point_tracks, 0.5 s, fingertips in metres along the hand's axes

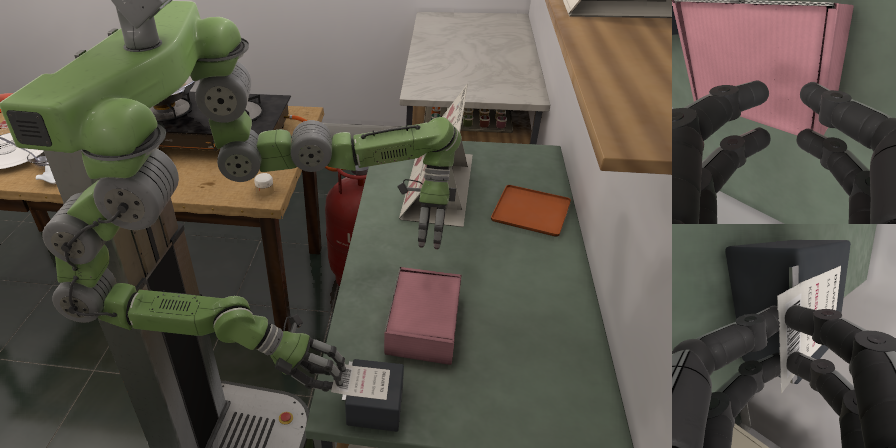R 1 320 1260, 83 51 21, 53 -61 -59, 0, tips 18 -6 145, 18 8 146, -18 8 146, -18 -5 146. L 229 42 1460, -8 98 17, 22 -15 96, 20, tips 18 18 147, 18 -18 146, -18 -17 146, -18 18 146. Base. Camera 1098, -4 -79 -61
0: (287.0, 348.7, 1.234)
1: (333.0, 377.4, 1.266)
2: (338.0, 373.0, 1.254)
3 thumb: (0.018, -0.006, 0.145)
4 index: (0.018, 0.008, 0.146)
5 middle: (-0.018, 0.008, 0.146)
6 ring: (-0.018, -0.005, 0.146)
10: (434.1, 191.4, 1.440)
11: (429.6, 238.7, 1.479)
12: (428.4, 241.6, 1.441)
13 thumb: (0.018, 0.018, 0.147)
14 index: (0.018, -0.018, 0.146)
15 middle: (-0.018, -0.017, 0.146)
16 ring: (-0.018, 0.018, 0.146)
base: (0.000, 0.000, 0.000)

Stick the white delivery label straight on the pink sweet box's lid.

0: (281.5, 333.8, 1.209)
1: (328.3, 363.8, 1.241)
2: (333.4, 359.2, 1.229)
3 thumb: (0.018, 0.003, 0.141)
4 index: (0.018, -0.008, 0.138)
5 middle: (-0.018, -0.008, 0.139)
6 ring: (-0.018, 0.009, 0.138)
10: (434.1, 191.4, 1.440)
11: (429.6, 238.7, 1.479)
12: (428.5, 241.6, 1.441)
14 index: (0.018, -0.018, 0.147)
15 middle: (-0.018, -0.018, 0.147)
